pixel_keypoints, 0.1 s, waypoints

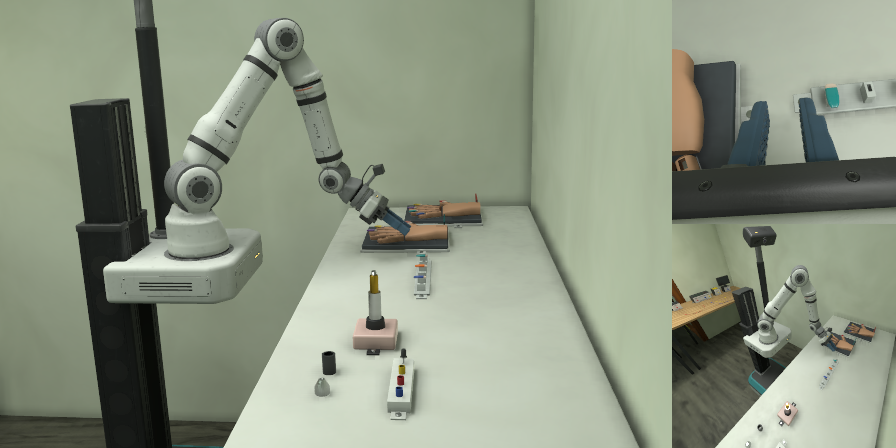R 177 11 1947, 81 59 2, -16 25 -95, 24. Base. Camera 581, -4 -97 -25

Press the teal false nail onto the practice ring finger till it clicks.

R534468491572506491571513491 B500500500
